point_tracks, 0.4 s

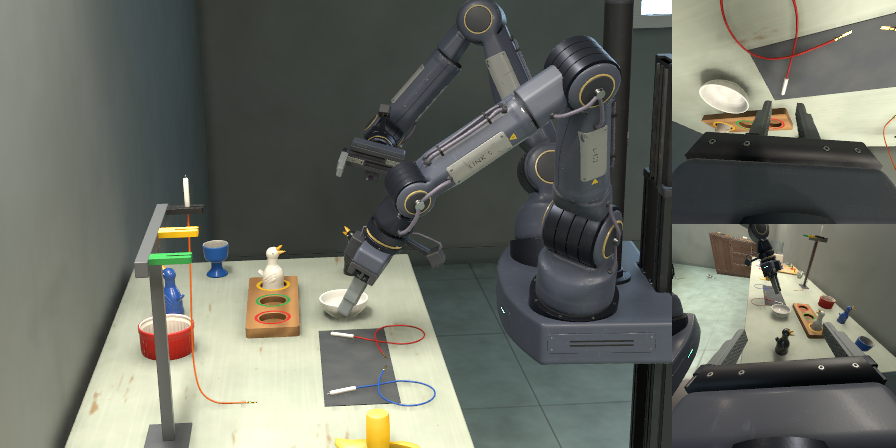R 67 -92 2186, -17 47 -87, -96 -26 4, 110. L 22 127 1795, -41 81 42, -29 32 -90, 34. Camera 715, -3 -96 -29
0: (376.8, 151.9, 2.290)
1: (400.5, 185.1, 2.183)
2: (337.1, 168.3, 2.189)
10: (380.3, 242.2, 1.744)
11: (343.7, 307.6, 1.770)
12: (353.1, 294.9, 1.819)

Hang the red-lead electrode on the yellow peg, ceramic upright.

0: (376.8, 151.9, 2.290)
1: (400.6, 185.2, 2.183)
2: (337.2, 168.3, 2.189)
10: (377.5, 243.6, 1.745)
11: (341.1, 308.9, 1.772)
12: (353.2, 297.4, 1.820)
